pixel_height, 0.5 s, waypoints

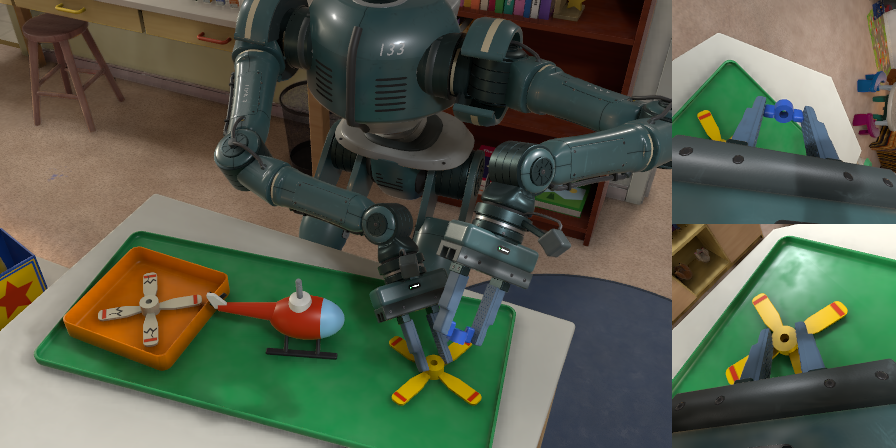R 118 816 681, 29 63 -72, -93 0 -37, 27. L 132 657 594, -38 71 -60, -83 -54 -11, 42. Base. Camera 848, -2 64 77, 100 3 0

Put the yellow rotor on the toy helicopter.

R420289159500504500497 L459328191500500500497 B500500500
